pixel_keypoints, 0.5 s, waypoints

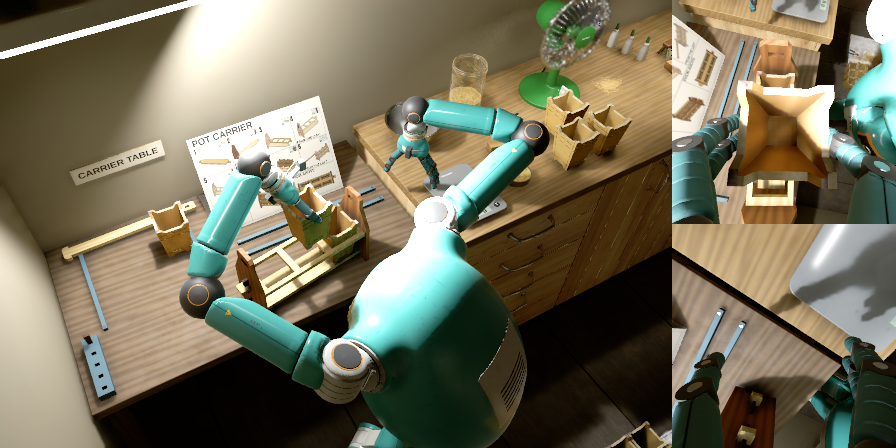R 218 -143 1829, 4 66 75, 90 30 -31, 126, tips 0 -76 146, 12 74 147, -12 74 147. L -77 -40 1555, 42 37 83, 60 57 -56, 83, tips 0 51 146, 12 -50 147, -12 -49 147. Base. Camera 1443, -2 -66 -75

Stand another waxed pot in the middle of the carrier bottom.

R576378500551415500597436500t500500500i500500500m500499500 L440460528472504530452474523t500482499i500515500m500515500 B500500500
